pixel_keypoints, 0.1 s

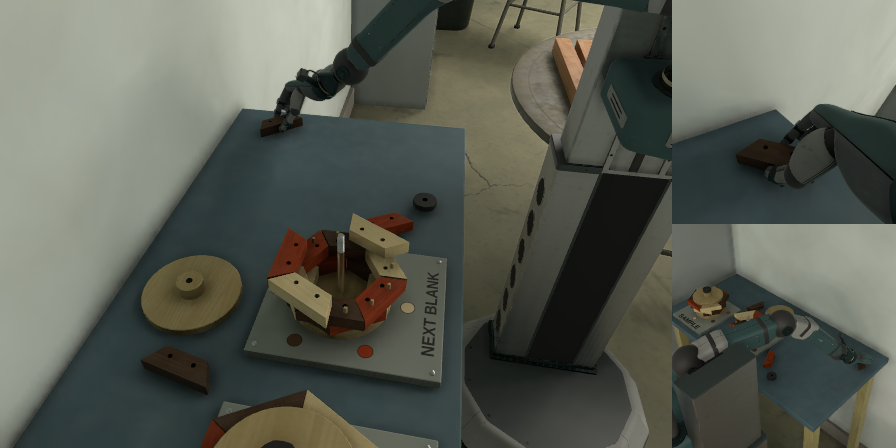R -132 -243 1200, -53 76 39, -38 -62 69, 19, tips 14 22 124, 15 69 126, 7 43 71. Base. Camera 631, -1 -75 -66

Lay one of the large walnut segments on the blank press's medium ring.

R479292508445349505443342497t501503500i500496499m500500500 B500500500
